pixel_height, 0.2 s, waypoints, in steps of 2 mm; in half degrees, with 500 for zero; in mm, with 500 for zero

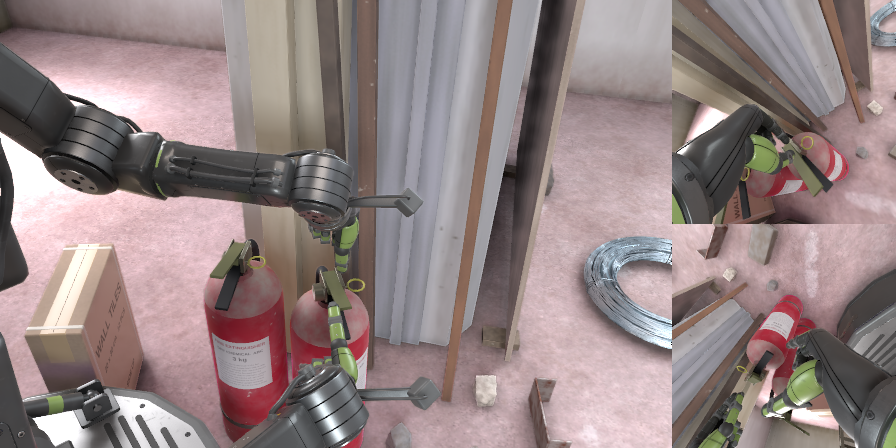R 6 628 553, -6 8 100, 5 100 -8, 69, tips 15 -10 123, 15 104 124, 6 44 74, -10 40 66, -22 39 59. L 17 586 680, 1 100 0, -12 0 -99, 3, tips 15 -34 124, 16 -60 125, 6 -44 74, -10 -40 66, -21 -39 59. Camera 1060, 1 61 79, 100 -1 0

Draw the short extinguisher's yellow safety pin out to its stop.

R335341214500499504501t500500500i500500500m500500500r500500500l501500499 L344261233501500502501t500501499i500499500m500500500r500500499l500500500
